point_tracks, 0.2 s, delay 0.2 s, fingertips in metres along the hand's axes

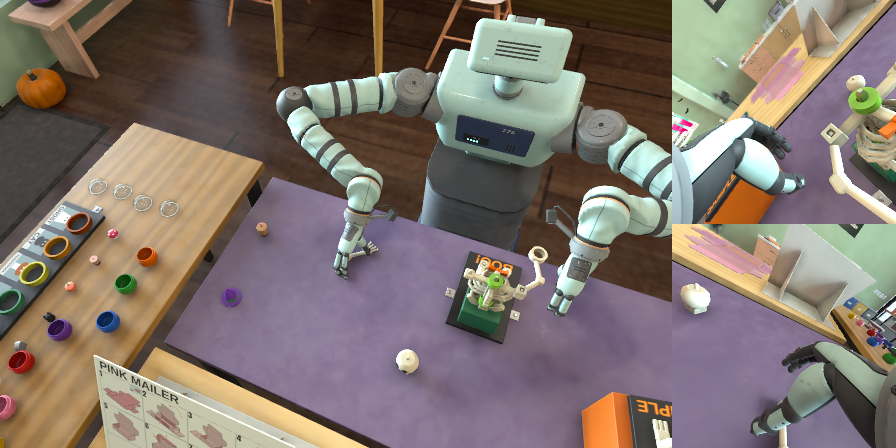R 51 100 1165, 24 69 68, -70 61 -37, 74, tips 13 -4 105, 18 83 105, 4 82 105. L 439 148 925, 6 56 82, 41 -77 49, 31, tips 12 -17 105, 18 -61 105, 4 -61 105. Base. Camera 1098, -7 -56 -82
0: (344.5, 230.0, 1.083)
1: (367.8, 250.8, 1.183)
2: (342.2, 274.8, 1.147)
3 thumb: (0.013, -0.004, 0.105)
4 index: (0.018, 0.083, 0.105)
5 middle: (0.004, 0.082, 0.105)
10: (576.8, 267.9, 0.827)
11: (556.9, 286.2, 0.938)
12: (552.5, 308.0, 0.913)
13 thumb: (0.012, -0.017, 0.105)
14 index: (0.018, -0.061, 0.105)
15 middle: (0.004, -0.061, 0.105)
base: (0.000, 0.000, 0.000)

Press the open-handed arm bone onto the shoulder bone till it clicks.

0: (330.7, 232.5, 1.126)
1: (355.9, 255.2, 1.218)
2: (327.2, 275.1, 1.191)
5 middle: (0.004, 0.083, 0.106)
10: (576.7, 267.8, 0.827)
11: (556.8, 286.1, 0.938)
12: (552.4, 307.9, 0.913)
